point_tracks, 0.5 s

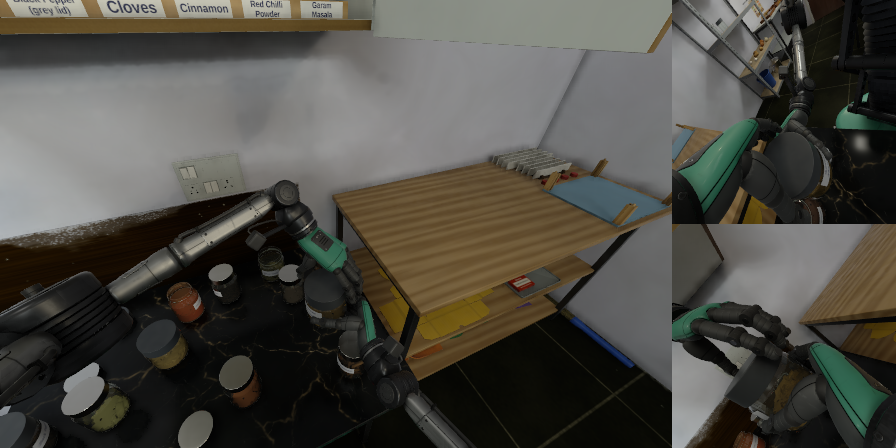R -21 181 597, -91 -25 33, 42 -57 71, 85, tips 14 -5 124, 21 95 125, 4 95 126, -13 95 122, -27 91 108. L -20 137 562, 0 79 61, -89 -27 35, 96, tips 15 21 118, 21 -111 121, 4 -111 122, -12 -112 119, -27 -103 103. Base. Head 0 36. Camera 1404, 0 -79 -62
0: (375.6, 319.8, 0.557)
1: (315.4, 319.4, 0.559)
2: (335.4, 283.9, 0.634)
3: (0.014, -0.005, 0.124)
4: (0.021, 0.095, 0.125)
5: (0.004, 0.095, 0.126)
6: (-0.013, 0.095, 0.122)
7: (-0.027, 0.091, 0.108)
10: (324.7, 245.3, 0.488)
11: (303.5, 276.3, 0.583)
12: (350.3, 295.4, 0.542)
13: (0.015, 0.021, 0.118)
14: (0.021, -0.111, 0.121)
15: (0.004, -0.111, 0.122)
16: (-0.012, -0.112, 0.119)
17: (-0.027, -0.103, 0.103)
base: (0.000, 0.000, 0.000)
head: (-0.001, 0.620)

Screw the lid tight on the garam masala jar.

0: (375.6, 319.7, 0.556)
1: (316.9, 316.4, 0.564)
2: (334.1, 286.0, 0.628)
3: (0.016, 0.040, 0.124)
4: (0.020, 0.062, 0.123)
5: (0.004, 0.080, 0.124)
6: (-0.012, 0.088, 0.123)
7: (-0.027, 0.090, 0.109)
10: (324.5, 244.7, 0.489)
11: (303.4, 298.9, 0.534)
12: (346.0, 272.8, 0.591)
13: (0.015, 0.019, 0.119)
15: (0.004, -0.112, 0.122)
17: (-0.028, -0.110, 0.098)
